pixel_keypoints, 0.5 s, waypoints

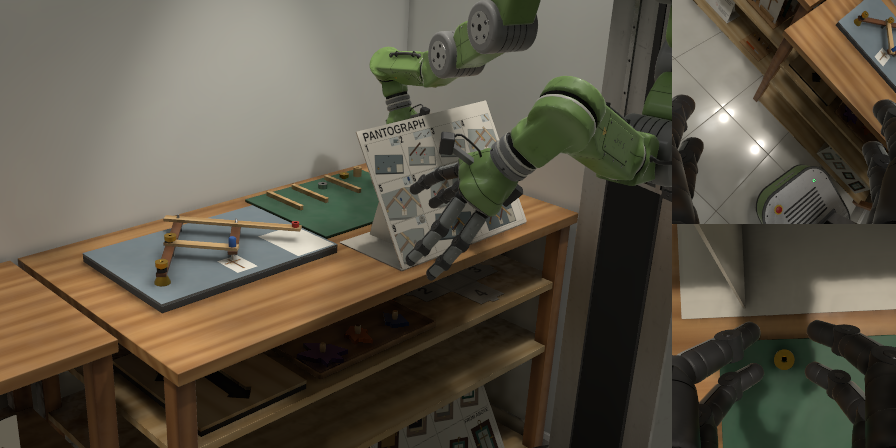R 190 -130 2215, 25 97 5, -75 23 -62, 34, tips 18 -25 146, 18 25 147, -18 25 147, -18 -25 147. L 124 5 1273, -63 55 55, 10 -64 76, 126, tips 18 74 147, 18 -74 147, -18 -74 147, -18 74 147. Base. Camera 809, 2 -93 -38

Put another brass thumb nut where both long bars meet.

R565385511586452512568460510t500500500i500501500m500500500r500500500 L651429500 B500500500
